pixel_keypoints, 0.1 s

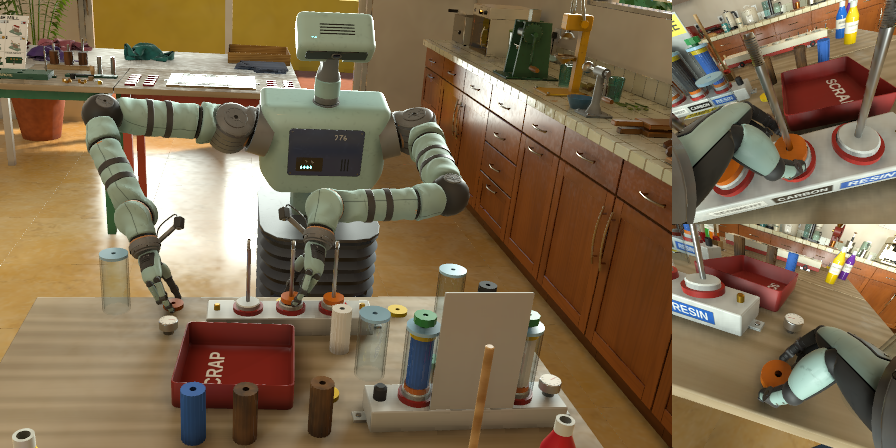R -338 162 1456, 45 84 32, -3 37 -93, 28, tips 14 10 105, 13 65 106, 5 36 62. L -87 143 1392, -52 84 14, -36 -37 86, 22, tips 13 -15 104, 13 -62 105, 5 -38 53. Base. Camera 1518, 7 -93 -37

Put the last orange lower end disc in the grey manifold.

R307545500339609495336621506t499503500i500494500m500500500 L487531500452598502460614498t500501500i500498500m500501500 B500500500
